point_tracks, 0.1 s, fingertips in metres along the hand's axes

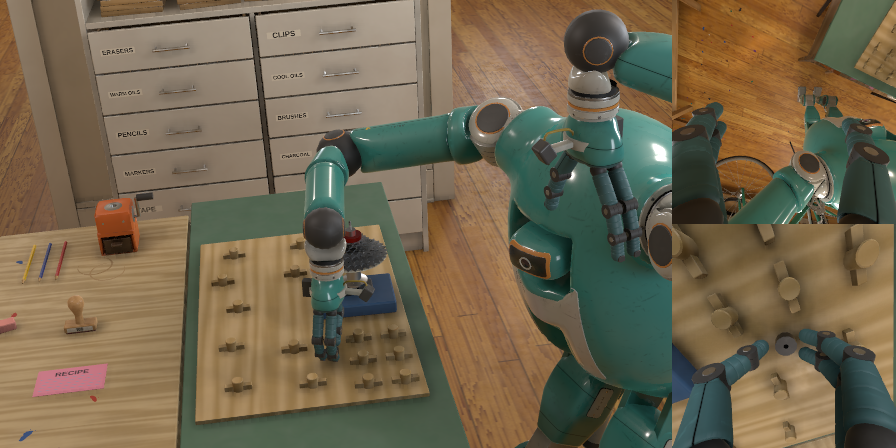R -7 220 1841, 6 91 42, -24 42 -87, 33, tips 0 -26 145, 12 24 146, -12 24 147. L 314 -2 1277, 7 88 47, -42 -40 81, 126, tips 0 75 145, 12 -74 147, -12 -74 147. Base. Camera 1092, -7 -88 -47
0: (327.1, 286.3, 1.791)
1: (334.7, 337.4, 1.864)
2: (327.5, 352.7, 1.818)
3 thumb: (0.000, -0.026, 0.145)
4 index: (0.012, 0.024, 0.146)
5 middle: (-0.012, 0.024, 0.147)
10: (590.5, 132.8, 1.220)
11: (551.5, 199.1, 1.336)
12: (624.5, 245.6, 1.217)
13 thumb: (0.000, 0.075, 0.145)
14 index: (0.012, -0.074, 0.147)
15 middle: (-0.012, -0.074, 0.147)
base: (0.000, 0.000, 0.000)

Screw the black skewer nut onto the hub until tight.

0: (327.4, 288.8, 1.794)
1: (335.0, 339.6, 1.867)
2: (327.8, 355.1, 1.821)
3 thumb: (0.000, -0.025, 0.145)
10: (590.5, 133.0, 1.220)
11: (551.4, 199.3, 1.336)
12: (624.4, 245.9, 1.217)
